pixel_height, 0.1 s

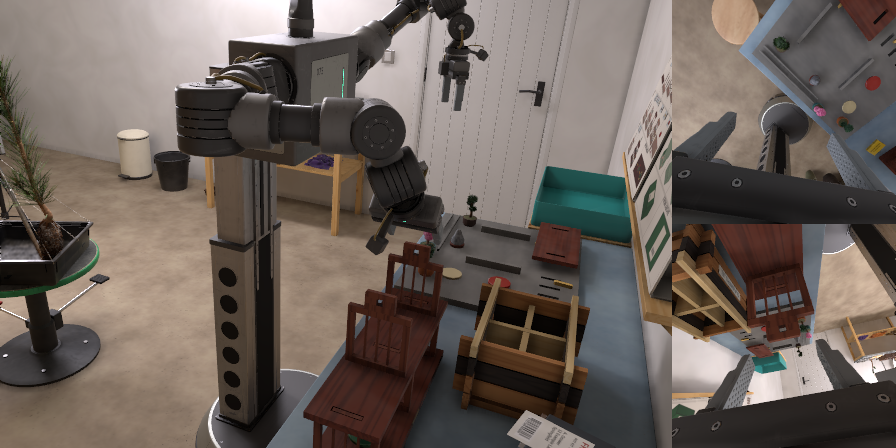R 156 403 896, 29 71 65, -91 0 40, 75. L 348 308 1614, 0 100 0, 11 0 -99, 110. Base. Camera 732, 2 40 92, 100 -4 0

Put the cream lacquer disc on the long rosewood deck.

R420223329493508505502 L450101424 B500500500
